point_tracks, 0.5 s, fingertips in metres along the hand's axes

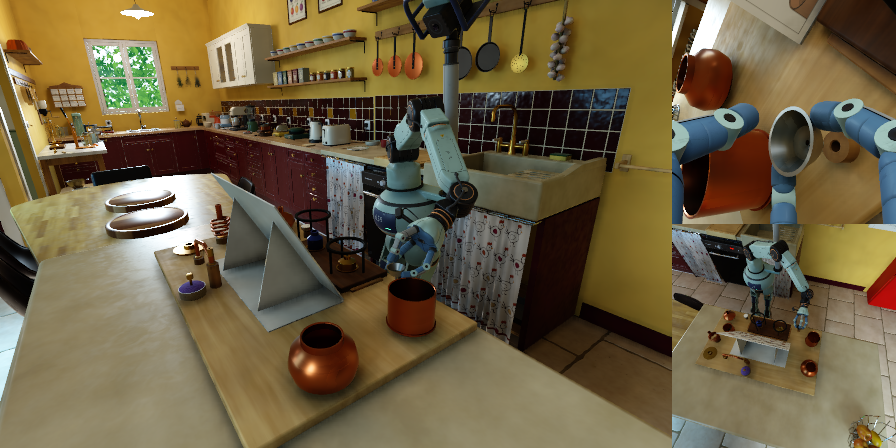R 144 98 848, -71 64 -30, 42 72 55, 40, tips 0 -27 146, 25 14 147, -25 14 147. Base. Camera 477, -4 -94 -34
0: (427.3, 231.6, 0.884)
1: (391.2, 255.8, 0.831)
2: (399.5, 272.5, 0.864)
3 thumb: (0.000, -0.027, 0.146)
4 index: (0.025, 0.014, 0.147)
5 middle: (-0.025, 0.014, 0.147)
base: (0.000, 0.000, 0.000)

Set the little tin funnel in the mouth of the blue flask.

0: (427.5, 228.2, 0.880)
1: (392.4, 254.6, 0.833)
2: (398.5, 267.0, 0.857)
3 thumb: (0.000, -0.028, 0.146)
4 index: (0.021, 0.013, 0.146)
5 middle: (-0.021, 0.013, 0.146)
